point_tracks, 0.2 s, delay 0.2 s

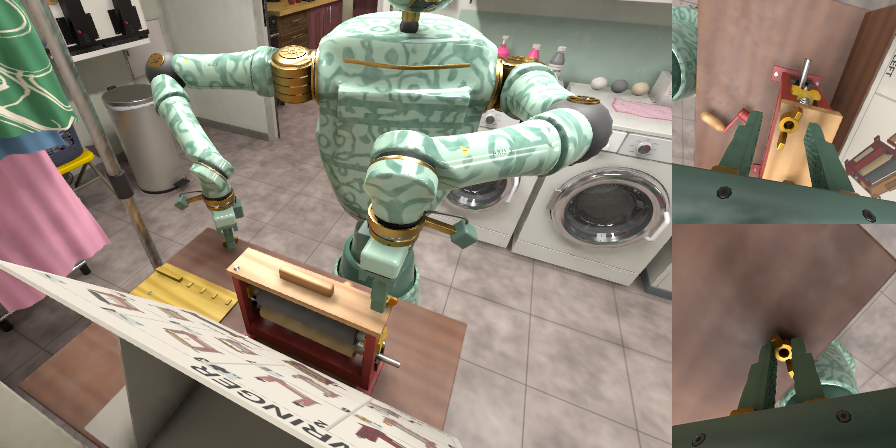R -270 45 882, -1 77 64, -38 -59 71, 15. L 72 101 516, -1 77 64, -43 57 -70, 40. Base. Camera 619, 1 -77 -64
0: (219.7, 202.6, 0.805)
1: (230.5, 244.9, 0.869)
2: (228.3, 236.3, 0.894)
10: (392.8, 230.2, 0.440)
11: (376.1, 305.6, 0.495)
12: (389.6, 277.0, 0.537)
base: (0.000, 0.000, 0.000)

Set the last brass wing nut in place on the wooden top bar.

0: (212.4, 199.8, 0.753)
1: (224.0, 243.1, 0.823)
2: (222.7, 237.8, 0.837)
10: (386.4, 212.9, 0.460)
11: (371.9, 287.5, 0.515)
12: (384.0, 260.9, 0.558)
